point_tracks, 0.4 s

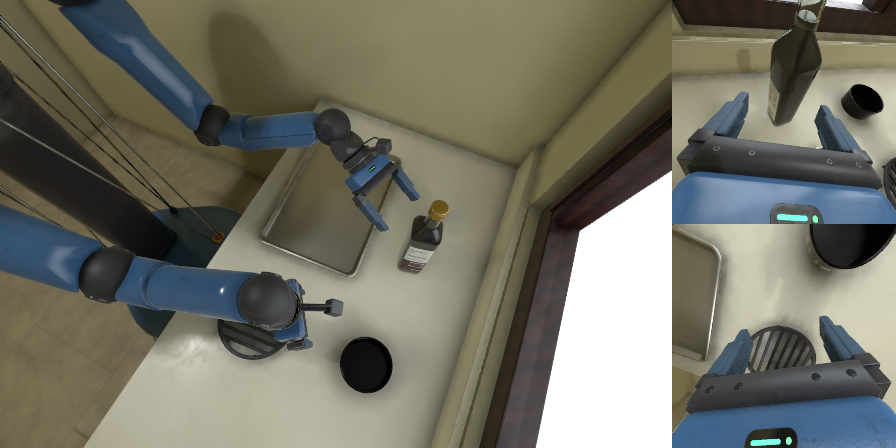R -71 192 701, 14 37 92, 18 90 -39, 94. L 134 -30 747, 63 76 16, -70 64 -30, 94. Camera 828, 0 -43 -90
0: (284.0, 308.7, 0.591)
1: (296.1, 289.8, 0.724)
2: (304.1, 346.3, 0.679)
10: (362.4, 165.8, 0.728)
11: (379.2, 226.4, 0.729)
12: (413.3, 193.1, 0.764)

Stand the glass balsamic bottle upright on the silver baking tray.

0: (284.0, 308.8, 0.592)
1: (296.1, 289.8, 0.724)
2: (304.1, 346.4, 0.679)
10: (373.9, 179.8, 0.723)
11: (391.0, 240.8, 0.723)
12: (424.8, 206.7, 0.758)
